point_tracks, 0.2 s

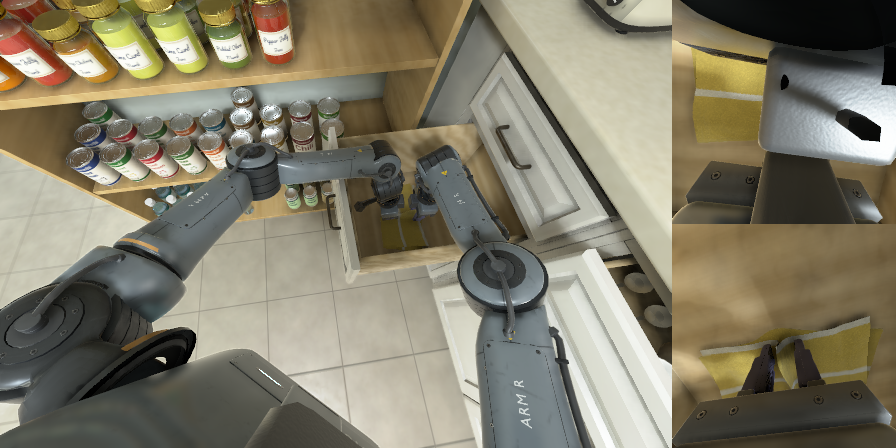R 277 -38 770, 7 36 93, 4 93 -36, 30. L 185 -31 775, 25 34 90, 3 93 -36, 3. Base. Head 31 69. Camera 1179, 0 -36 -93
0: (426.4, 195.4, 0.659)
1: (414.3, 205.3, 0.779)
2: (416.8, 218.6, 0.761)
10: (387.0, 198.6, 0.666)
11: (389.0, 217.0, 0.771)
12: (388.2, 210.8, 0.779)
base: (0.000, 0.000, 0.000)
head: (0.548, 1.201)

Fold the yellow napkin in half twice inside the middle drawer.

0: (424.3, 197.0, 0.667)
1: (412.0, 206.7, 0.787)
2: (414.6, 219.8, 0.769)
10: (386.6, 199.1, 0.668)
11: (388.5, 217.0, 0.773)
12: (387.9, 211.7, 0.780)
